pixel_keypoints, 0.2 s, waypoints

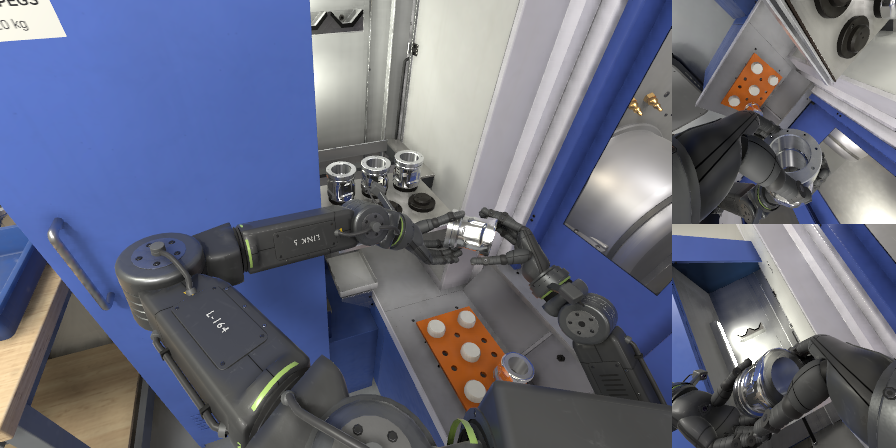R 267 22 617, -91 -20 37, 33 -88 33, 81, tips 12 -11 103, 17 90 104, 3 89 106, -11 90 102, -24 88 86. L 225 14 630, 97 -23 4, -13 -69 -72, 71, tips 13 3 105, 17 -85 105, 2 -75 107, -10 -78 102, -23 -79 90. Base. Camera 1478, -2 -76 -64

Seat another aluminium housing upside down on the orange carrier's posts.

R716539501636554501646481501t500499500i501500500l500500500 L557531499621487507616528490t503455497i498532502m502512499r500500500l500500500 B500500500
